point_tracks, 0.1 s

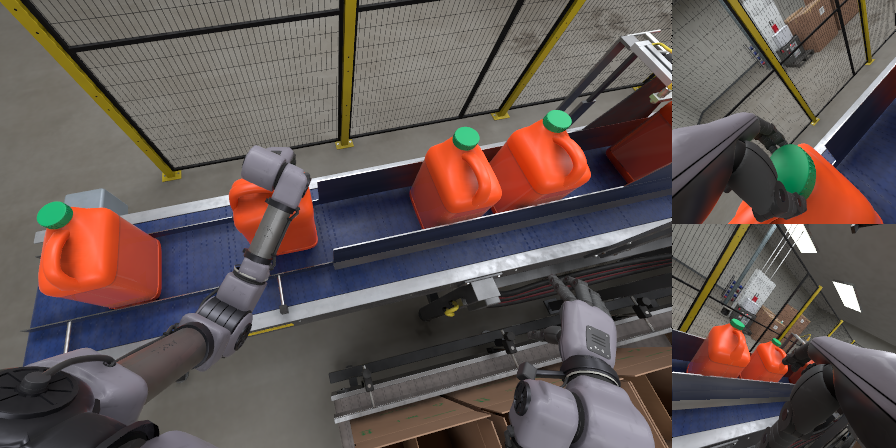R 402 162 558, 18 2 98, 39 -92 -6, 96, tips 15 -12 123, 26 105 124, 5 106 125, -16 106 122, -40 102 103. L -130 -127 803, -1 41 91, -2 91 -41, 62, tips 16 -9 124, 24 -86 125, 5 -86 125, -12 -43 56, -28 -40 51. Base. Head 26 66. Camera 1497, 0 -41 -91
0: (587.5, 329.0, 0.440)
1: (532.5, 334.8, 0.561)
2: (558.9, 280.1, 0.554)
3: (0.015, -0.012, 0.123)
4: (0.026, 0.105, 0.124)
5: (0.005, 0.106, 0.125)
6: (-0.016, 0.106, 0.122)
7: (-0.040, 0.102, 0.103)
10: (280.7, 148.8, 0.693)
11: (286.6, 189.7, 0.786)
12: (289.1, 164.3, 0.820)
13: (0.016, -0.009, 0.124)
14: (0.024, -0.086, 0.125)
15: (0.005, -0.086, 0.125)
16: (-0.012, -0.043, 0.056)
17: (-0.028, -0.040, 0.051)
base: (0.000, 0.000, 0.000)
head: (0.450, 1.151)

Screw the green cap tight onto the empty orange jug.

0: (587.3, 329.2, 0.440)
1: (532.5, 335.0, 0.561)
2: (559.0, 280.3, 0.554)
10: (280.4, 151.1, 0.699)
11: (283.1, 188.6, 0.795)
12: (292.2, 168.8, 0.821)
13: (0.020, -0.054, 0.112)
14: (0.022, -0.063, 0.123)
15: (0.005, -0.065, 0.120)
